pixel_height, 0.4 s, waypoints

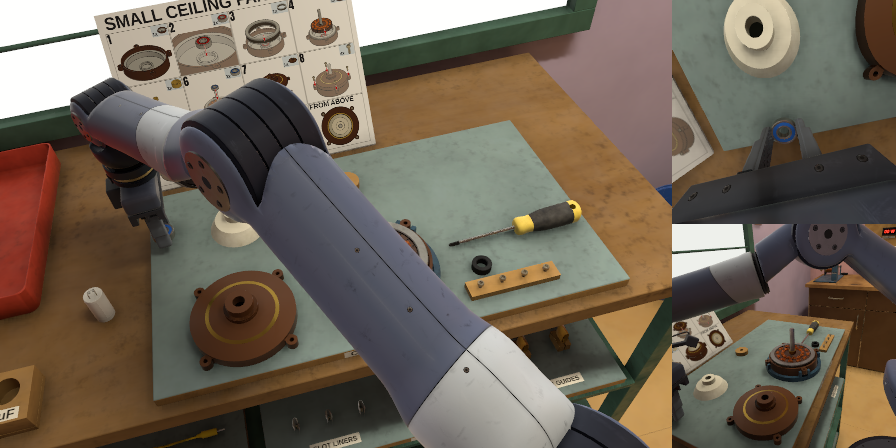R -322 627 587, 0 100 1, 29 1 -96, 34. Base. Camera 674, -6 73 68, 100 8 0

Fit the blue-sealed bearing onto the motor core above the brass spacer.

R233210114500500500466
